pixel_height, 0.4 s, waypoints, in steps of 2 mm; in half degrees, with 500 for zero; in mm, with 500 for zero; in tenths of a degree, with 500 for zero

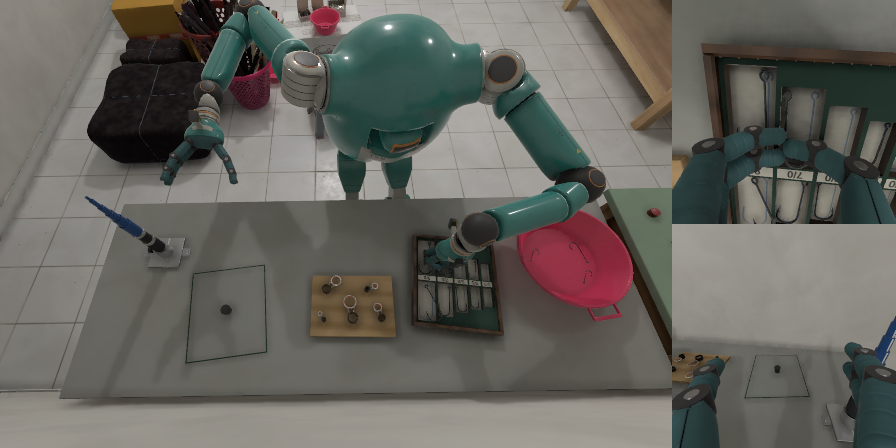R -323 581 404, 4 14 -99, -99 -12 -6, 126, tips 0 -75 146, 12 74 147, -12 74 147. L 280 806 263, -6 100 0, 99 6 -11, 0, tips 0 8 129, 12 -6 130, -12 -6 130. Base. Camera 1567, -1 90 44, 100 1 0

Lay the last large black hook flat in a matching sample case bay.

Ri500500500m500500500 L438264380500500500504t500504500i500496500m500496500
